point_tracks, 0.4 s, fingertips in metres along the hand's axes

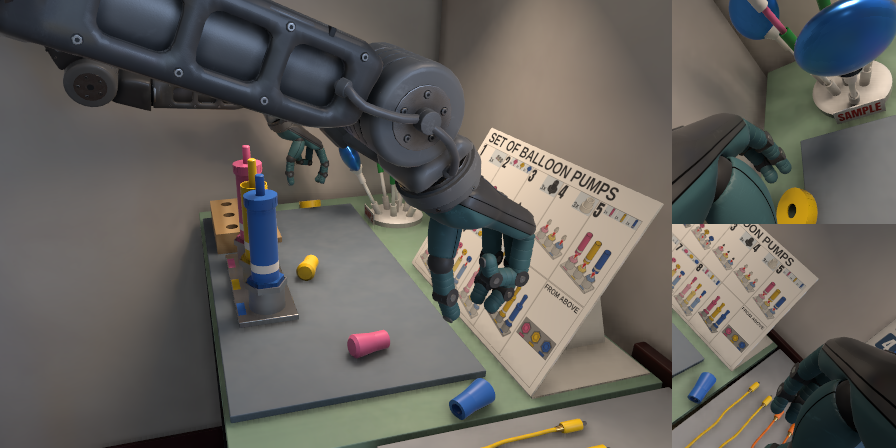R 123 70 541, 0 92 39, 85 -20 48, 26, tips 15 26 125, 24 67 126, 6 68 125, -10 40 66. L -71 -108 1393, -5 96 28, -82 12 -56, 65, tips 15 -7 124, 24 -87 126, 6 -87 125, -10 -40 66. Base. Camera 1285, -1 -92 -38
0: (480.3, 175.1, 0.495)
1: (448.9, 306.1, 0.530)
2: (486.4, 292.9, 0.553)
3 thumb: (0.015, 0.026, 0.125)
4 index: (0.024, 0.067, 0.126)
5 middle: (0.006, 0.068, 0.125)
6 ring: (-0.010, 0.040, 0.066)
10: (306.8, 126.8, 1.360)
11: (289.5, 179.0, 1.369)
12: (319.8, 176.3, 1.417)
13 thumb: (0.015, -0.007, 0.124)
14 index: (0.024, -0.087, 0.126)
15 middle: (0.006, -0.087, 0.125)
16 ring: (-0.010, -0.040, 0.066)
base: (0.000, 0.000, 0.000)

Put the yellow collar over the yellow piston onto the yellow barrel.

0: (480.4, 175.3, 0.495)
1: (449.0, 306.3, 0.530)
2: (486.5, 293.1, 0.552)
4 index: (0.024, 0.068, 0.126)
10: (305.1, 132.9, 1.372)
11: (288.1, 184.7, 1.381)
12: (318.3, 181.7, 1.429)
